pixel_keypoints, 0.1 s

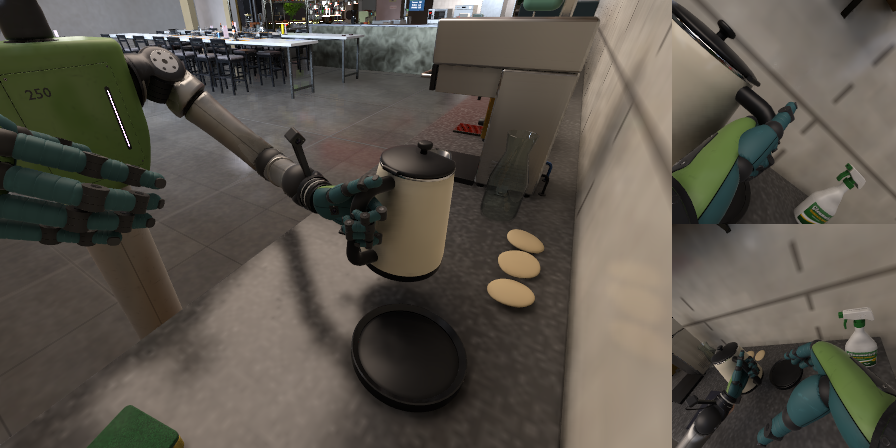R -201 -49 278, 45 2 89, 84 34 -42, 96, tips 15 -12 123, 21 106 124, 4 106 125, -13 107 122, -28 104 102. L 17 14 431, -7 60 -80, -98 9 16, 0, tips 70 -93 79, 22 -59 83, 6 -42 71, -11 -37 70, -30 -55 84. Camera 470, -1 -83 -56

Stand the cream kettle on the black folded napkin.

R093356502242391501312443501 L512423571505484593517481593t494497501i500500499m500499498r499498498l500500500
